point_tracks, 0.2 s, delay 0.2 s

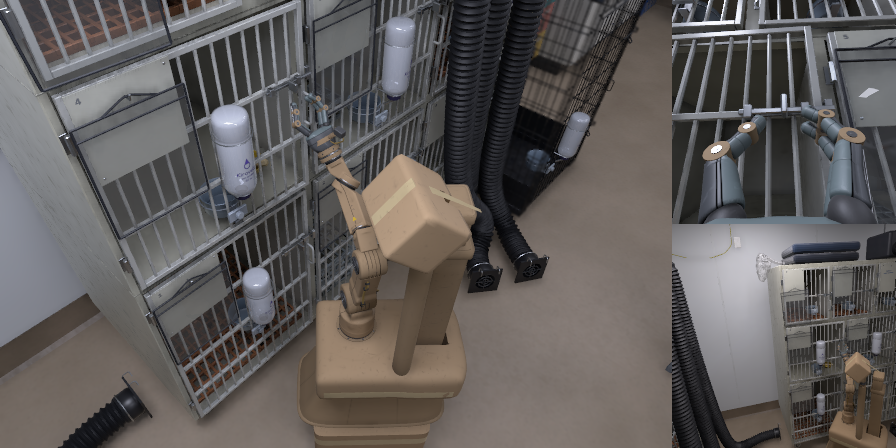R -81 -296 1245, -47 -86 -21, 70 -51 49, 36, tips 0 -26 122, 10 25 123, -10 25 123. Camera 1973, 0 -69 -73
0: (325.1, 145.8, 1.271)
1: (293.3, 107.0, 1.232)
2: (310.1, 98.0, 1.259)
3: (0.000, -0.026, 0.122)
4: (0.010, 0.025, 0.123)
5: (-0.010, 0.025, 0.123)

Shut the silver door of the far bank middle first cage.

0: (318.6, 134.0, 1.265)
1: (289.9, 92.8, 1.231)
2: (300.1, 87.6, 1.247)
3: (0.000, -0.010, 0.118)
4: (0.010, 0.013, 0.120)
5: (-0.010, 0.012, 0.120)
